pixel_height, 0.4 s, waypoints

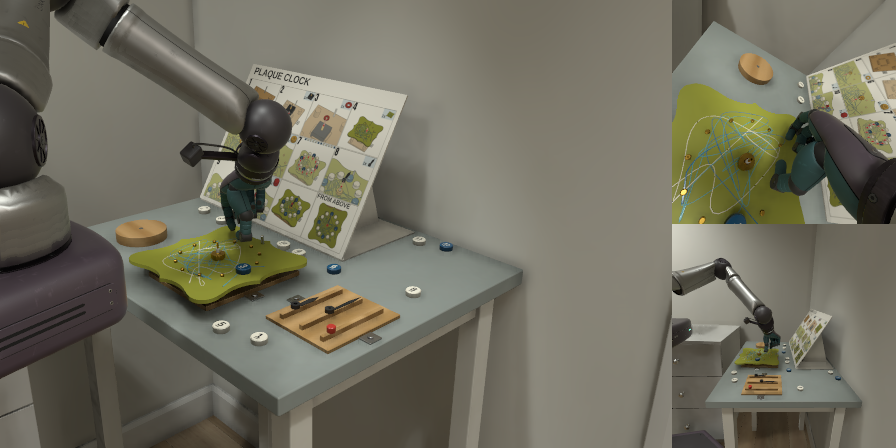R -155 456 1087, 0 100 -2, -39 2 92, 20, tips 16 23 106, 17 72 108, 6 44 74, -10 40 66, -22 40 59. Base. Camera 507, 1 37 93, 100 -2 0

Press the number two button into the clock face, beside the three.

R223203045502441501501t501500500i500499500m500500500r500500500l500500500 B500500500
